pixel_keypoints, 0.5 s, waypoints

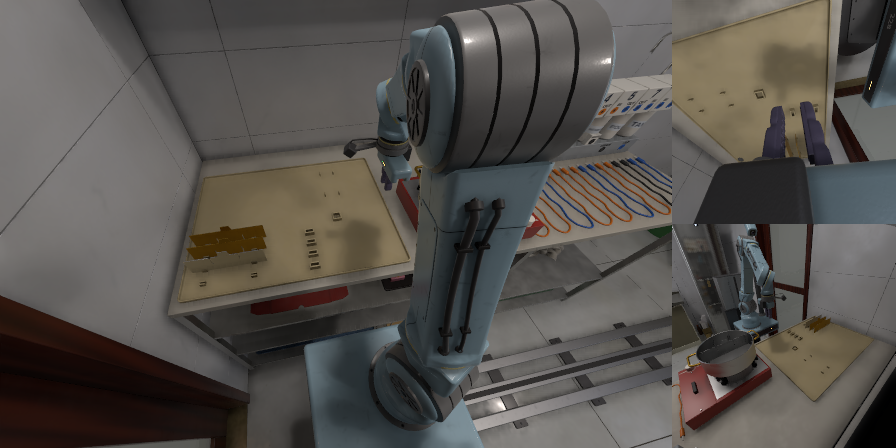R 123 -111 617, 1 64 77, 20 75 -63, 17. Base. Head -12 51. Camera 648, 0 -64 -77

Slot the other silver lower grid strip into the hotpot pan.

R467385445472444454473459453 B500500500
